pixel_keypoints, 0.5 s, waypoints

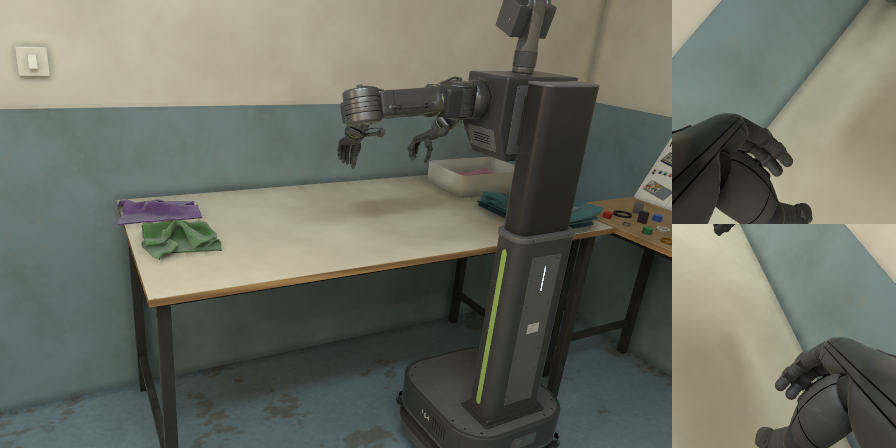R 297 -234 1986, -8 91 40, -87 -26 41, 36, tips 13 15 104, 17 63 106, 3 64 105, -10 64 103, -23 66 92. L 53 -204 1871, -8 91 40, 19 41 -89, 35, tips 12 -15 104, 17 -63 105, 3 -63 105, -11 -64 102, -23 -66 92. Base. Camera 658, 6 -93 -36

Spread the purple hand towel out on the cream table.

R587352500587403501575399499t500500500i500500500m500499500r500500500l500500500 L518356500516411503513405498t500500500i500500501m500500500r500500500l500500500 B498623499
